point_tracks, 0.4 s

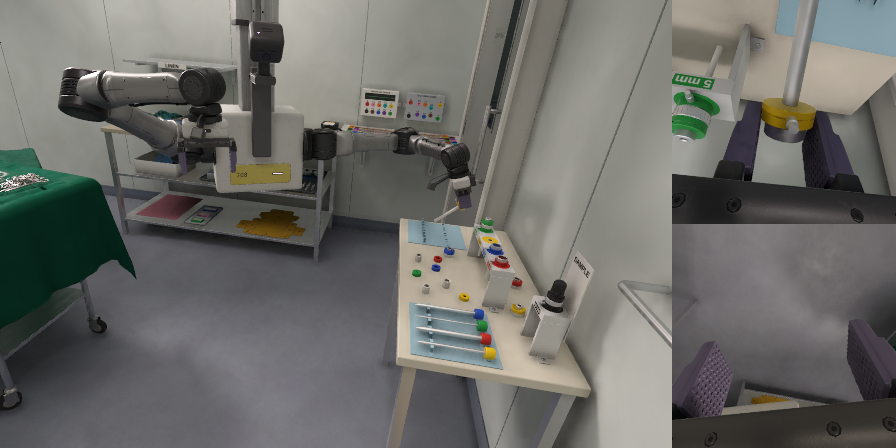R -291 -132 879, -7 90 43, -94 8 -32, 94. L 455 -77 1361, 30 88 36, 16 -42 89, 36. Base. Camera 1464, 7 -90 -43
0: (203.9, 111.5, 0.827)
1: (233.5, 164.5, 0.897)
2: (181.1, 166.1, 0.860)
10: (457.2, 169.7, 1.318)
11: (462.4, 198.5, 1.386)
12: (464.7, 204.3, 1.336)
base: (0.000, 0.000, 0.000)

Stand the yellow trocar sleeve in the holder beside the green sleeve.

0: (203.8, 111.5, 0.828)
1: (233.4, 164.5, 0.898)
2: (181.0, 166.1, 0.861)
10: (452.9, 166.3, 1.247)
11: (469.4, 193.4, 1.299)
12: (471.7, 198.3, 1.258)
